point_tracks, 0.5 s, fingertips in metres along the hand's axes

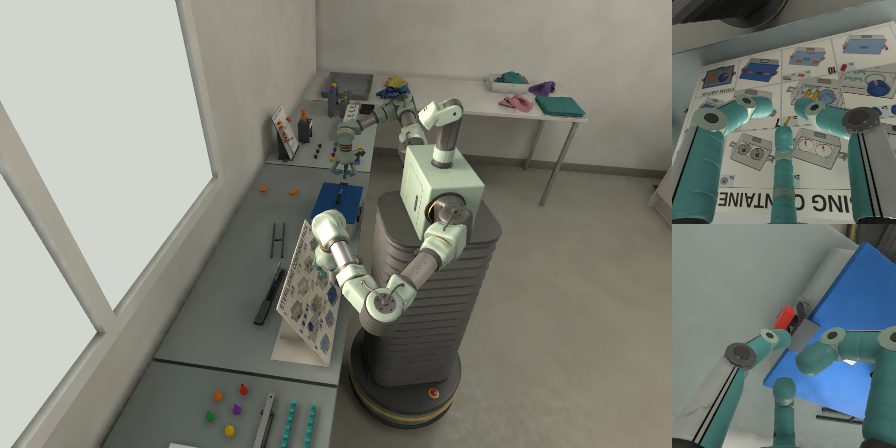R 43 -232 1905, -2 78 63, -20 61 -77, 10, tips 0 -1 147, 17 10 108, -16 10 108. L -17 166 1241, 1 68 73, 15 72 -68, 24, tips 0 20 147, 18 -10 147, -18 -10 147. Base. Camera 1143, 2 -78 -63
0: (344.5, 153.9, 1.830)
1: (344.3, 174.1, 1.917)
2: (343.1, 177.3, 1.893)
3 thumb: (0.000, -0.001, 0.147)
4 index: (0.017, 0.010, 0.108)
5 middle: (-0.016, 0.010, 0.108)
10: (328.9, 251.2, 1.154)
11: (330.7, 280.5, 1.226)
12: (328.8, 269.3, 1.256)
13 thumb: (0.000, 0.020, 0.147)
14 index: (0.018, -0.010, 0.147)
15 middle: (-0.018, -0.010, 0.147)
base: (0.000, 0.000, 0.000)

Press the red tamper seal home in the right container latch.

0: (344.3, 156.7, 1.840)
1: (344.1, 176.7, 1.926)
2: (343.0, 179.8, 1.903)
10: (329.0, 251.1, 1.154)
11: (330.7, 280.5, 1.227)
12: (328.8, 269.3, 1.256)
13 thumb: (0.000, 0.019, 0.147)
14 index: (0.017, -0.011, 0.147)
